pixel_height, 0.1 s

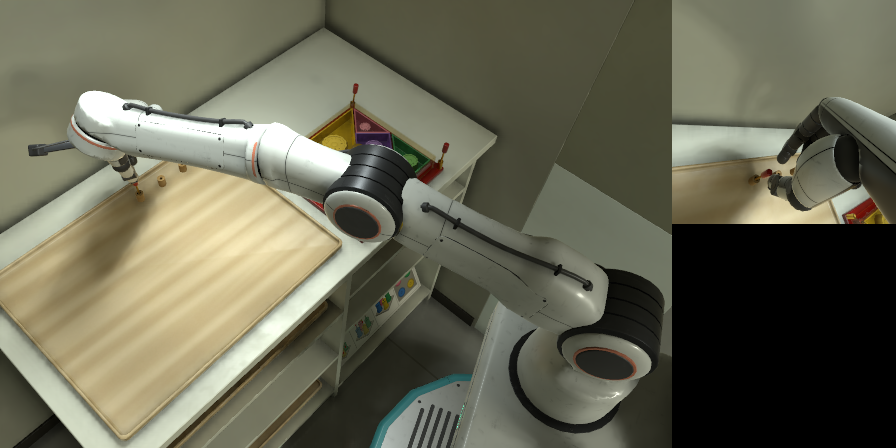R -348 930 793, 1 100 4, -16 -4 99, 7, tips 21 46 176, 22 87 178, 9 62 105, -14 57 94, -31 55 84. Base. Camera 1044, 4 81 58, 100 -4 0

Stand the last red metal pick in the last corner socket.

R129165110501500501501t500500500i500500500m500500500r500500501l500500500
